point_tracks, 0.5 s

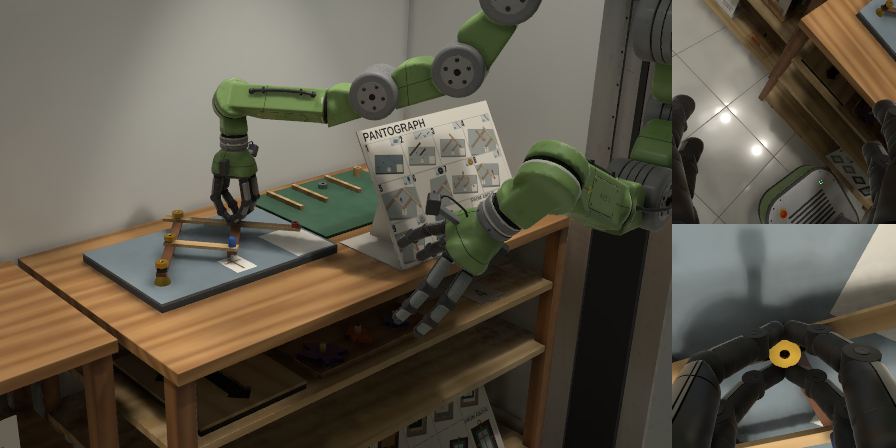R -216 -21 1999, -2 93 38, 92 17 -36, 0, tips 18 -6 147, 18 7 147, -18 7 147, -18 -7 147. L 107 82 1283, -63 55 54, 9 -64 76, 126, tips 18 74 147, 18 -74 147, -18 -74 147, -18 74 147. Base. Camera 809, 2 -93 -38
0: (233.5, 160.0, 1.954)
1: (230.7, 212.3, 2.003)
2: (238.8, 213.8, 1.996)
3: (0.018, -0.006, 0.147)
4: (0.018, 0.007, 0.147)
5: (-0.018, 0.007, 0.147)
6: (-0.018, -0.007, 0.147)
10: (474.5, 234.8, 1.218)
11: (413.6, 247.1, 1.338)
12: (411.0, 320.3, 1.227)
13: (0.018, 0.074, 0.147)
14: (0.018, -0.074, 0.147)
15: (-0.018, -0.074, 0.147)
16: (-0.018, 0.074, 0.147)
base: (0.000, 0.000, 0.000)

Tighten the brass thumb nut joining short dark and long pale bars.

0: (233.9, 160.1, 1.954)
1: (234.3, 211.3, 2.008)
2: (235.4, 214.7, 1.990)
3: (0.018, 0.016, 0.135)
4: (0.018, -0.023, 0.128)
5: (-0.018, -0.024, 0.128)
6: (-0.018, 0.022, 0.129)
10: (474.4, 234.8, 1.218)
11: (413.5, 247.1, 1.338)
12: (410.9, 320.3, 1.227)
